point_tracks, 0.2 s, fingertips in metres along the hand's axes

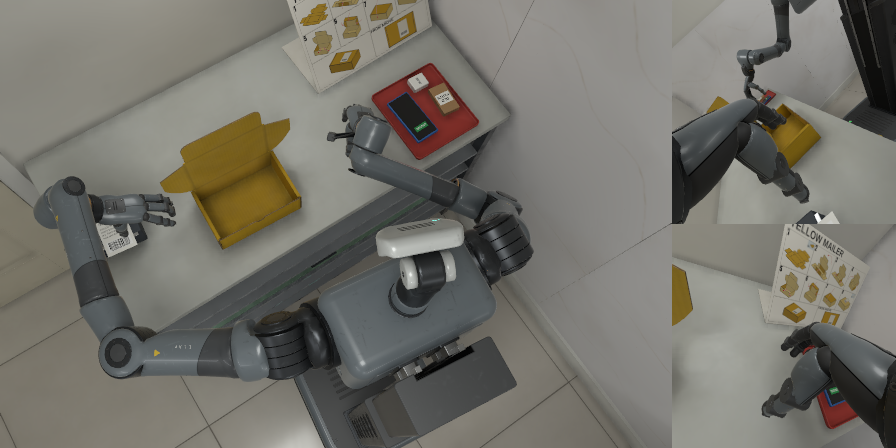R 34 -231 1606, -17 37 91, 2 -93 38, 83, tips 16 -4 124, 28 96 124, 6 97 125, -17 96 121. L -435 3 1434, 17 27 95, -95 31 8, 96, tips 17 13 122, 29 -102 125, 6 -107 125, -18 -107 121. Base. Camera 1572, 4 -33 -94
0: (357.9, 109.0, 1.496)
1: (348.1, 151.4, 1.586)
2: (348.4, 116.6, 1.625)
3 thumb: (0.016, -0.004, 0.124)
4 index: (0.028, 0.096, 0.124)
5 middle: (0.006, 0.097, 0.125)
6 ring: (-0.017, 0.096, 0.121)
10: (121.3, 208.9, 1.321)
11: (123.8, 232.0, 1.439)
12: (170.1, 216.4, 1.430)
13 thumb: (0.017, 0.013, 0.122)
14 index: (0.029, -0.102, 0.125)
15 middle: (0.006, -0.107, 0.125)
16 ring: (-0.018, -0.107, 0.121)
base: (0.000, 0.000, 0.000)

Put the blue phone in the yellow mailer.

0: (366.7, 104.4, 1.504)
1: (354.6, 146.1, 1.596)
2: (360.6, 112.2, 1.635)
3 thumb: (0.017, -0.003, 0.124)
6 ring: (-0.017, 0.097, 0.121)
10: (121.3, 209.0, 1.321)
11: (123.9, 232.0, 1.439)
12: (170.0, 216.4, 1.430)
14 index: (0.029, -0.106, 0.123)
15 middle: (0.006, -0.107, 0.124)
